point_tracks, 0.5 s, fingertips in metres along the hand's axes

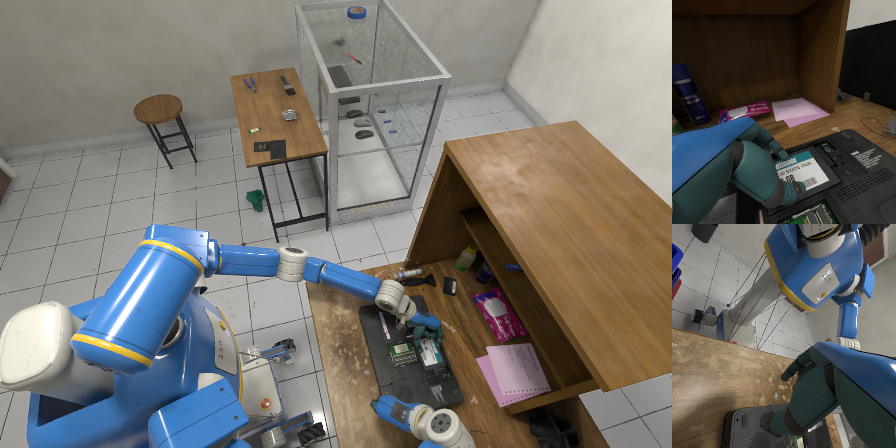R 134 470 826, 8 46 89, -89 -37 27, 34, tips 15 13 124, 15 81 126, 6 43 74. L 286 376 1008, 13 94 32, -98 18 -12, 23, tips 17 -20 124, 15 -74 126, 6 -44 74. Base. Camera 1109, 1 -59 -80
0: (392.1, 412.5, 0.720)
1: (398.4, 415.6, 0.819)
2: (378.5, 404.3, 0.833)
3 thumb: (0.015, 0.013, 0.124)
4 index: (0.015, 0.081, 0.126)
5 middle: (0.006, 0.043, 0.074)
10: (426.5, 312.1, 0.969)
11: (421.4, 346.9, 1.005)
12: (434.7, 343.8, 1.010)
13 thumb: (0.017, -0.020, 0.124)
14 index: (0.015, -0.074, 0.126)
15 middle: (0.006, -0.044, 0.074)
base: (0.000, 0.000, 0.000)

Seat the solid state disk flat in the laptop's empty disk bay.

0: (392.9, 412.6, 0.720)
1: (399.0, 415.6, 0.819)
2: (379.1, 404.4, 0.834)
5 middle: (0.006, 0.044, 0.074)
10: (425.2, 314.7, 0.987)
11: (419.3, 348.8, 1.023)
12: (433.1, 345.6, 1.029)
13 thumb: (0.011, -0.018, 0.124)
14 index: (0.014, -0.076, 0.126)
15 middle: (0.006, -0.044, 0.073)
